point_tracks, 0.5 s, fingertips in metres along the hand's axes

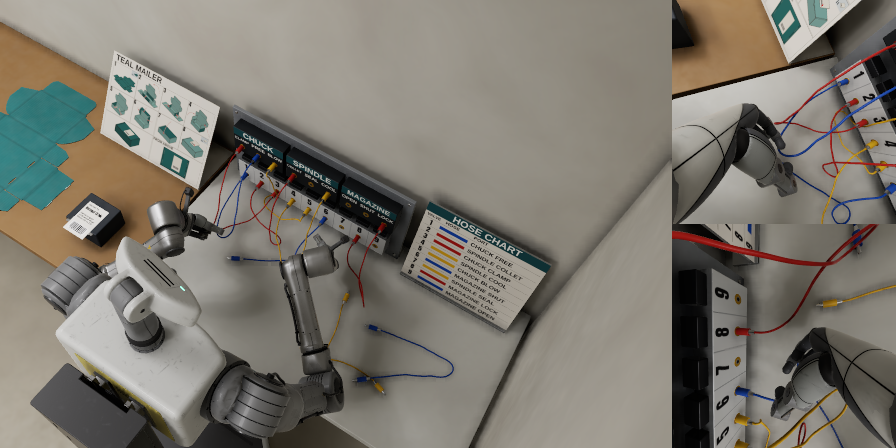R -42 62 1884, -25 -53 81, 35 73 59, 12, tips 16 31 122, 18 70 123, 7 47 79, -11 44 71. L -340 20 1844, 79 30 53, 54 8 -84, 12, tips 16 -31 122, 18 -71 123, 7 -47 80, -11 -44 71. Base. Camera 1715, 8 -54 -84
0: (330.9, 267.1, 1.787)
1: (319.0, 239.8, 1.875)
2: (322.8, 247.3, 1.893)
3 thumb: (0.016, 0.031, 0.122)
4 index: (0.018, 0.070, 0.123)
5 middle: (0.007, 0.047, 0.079)
6 ring: (-0.011, 0.044, 0.071)
10: (181.2, 217.4, 1.780)
11: (221.0, 230.3, 1.831)
12: (216.9, 229.4, 1.857)
13 thumb: (0.016, -0.031, 0.122)
14 index: (0.018, -0.071, 0.123)
15 middle: (0.007, -0.047, 0.080)
16 ring: (-0.011, -0.044, 0.071)
base: (0.000, 0.000, 0.000)

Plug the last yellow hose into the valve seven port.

0: (337.8, 279.2, 1.726)
1: (331.3, 262.6, 1.839)
2: (339.2, 269.3, 1.845)
3 thumb: (0.016, 0.031, 0.123)
5 middle: (0.007, 0.047, 0.080)
10: (181.3, 217.3, 1.781)
11: (221.1, 230.2, 1.831)
12: (216.9, 229.2, 1.858)
14 index: (0.018, -0.071, 0.124)
